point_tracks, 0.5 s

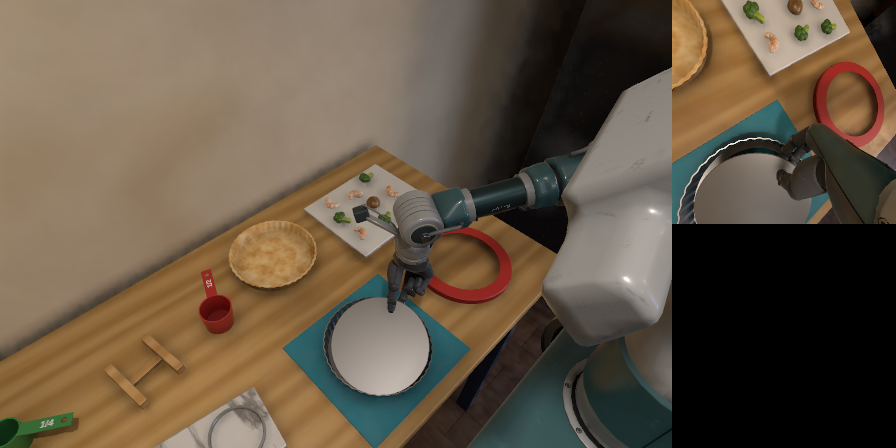R 108 158 856, -26 94 22, 37 -11 92, 4, tips 11 41 122, 21 60 123, 2 59 124, -10 43 56, -22 42 50. Base. Camera 1603, 0 -70 -72
0: (408.2, 246.6, 0.830)
1: (388.5, 305.3, 0.845)
2: (391.6, 301.8, 0.867)
3: (0.011, 0.041, 0.122)
4: (0.021, 0.060, 0.123)
5: (0.002, 0.059, 0.124)
6: (-0.010, 0.043, 0.056)
7: (-0.022, 0.042, 0.050)
base: (0.000, 0.000, 0.000)

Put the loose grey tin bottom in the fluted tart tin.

0: (406.7, 246.7, 0.817)
1: (389.4, 303.9, 0.852)
2: (396.3, 293.2, 0.888)
3: (0.014, 0.029, 0.124)
4: (0.023, 0.068, 0.125)
5: (0.007, 0.067, 0.125)
6: (-0.010, 0.040, 0.062)
7: (-0.022, 0.039, 0.058)
